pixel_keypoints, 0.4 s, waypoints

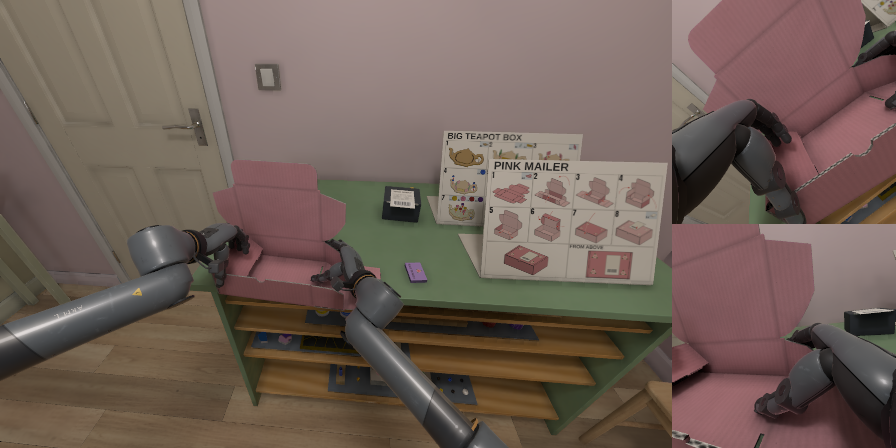R -32 104 723, -70 22 68, 25 -82 52, 77, tips 27 1 124, 28 96 124, 6 93 125, -16 88 121. L -237 79 671, 11 60 79, -21 79 -57, 81, tips 7 27 114, 25 -67 124, 6 -74 124, -15 -74 118. Base. Camera 1322, 0 -83 -56

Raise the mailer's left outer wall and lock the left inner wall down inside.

R520550512482588510493535515t489497499i500498500m500500500r500501500 L381511526394585511412529521t499504497i500500500m500500500r500502502 B500500501
